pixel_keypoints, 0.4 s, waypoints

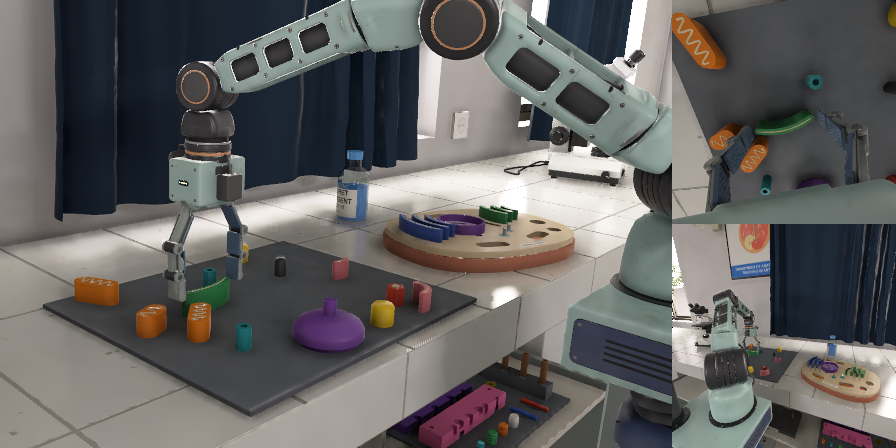R -189 83 1029, -5 97 25, 54 -18 82, 108. Base. Camera 400, 5 -97 -25

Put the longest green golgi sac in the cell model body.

R372472502345605510396576495 B500500500
